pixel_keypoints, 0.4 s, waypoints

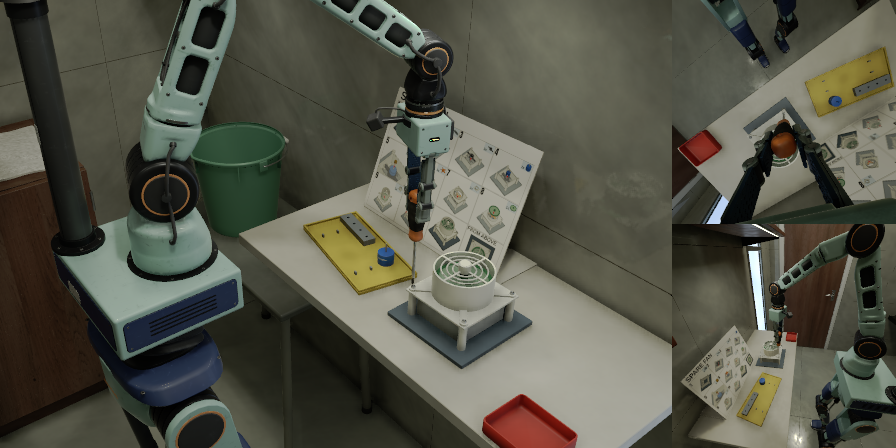R 147 -34 1352, 1 84 54, -30 -51 80, 32. Base. Camera 955, 0 -84 -54

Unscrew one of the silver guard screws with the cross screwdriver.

R584381500577474511583467490 B500500500
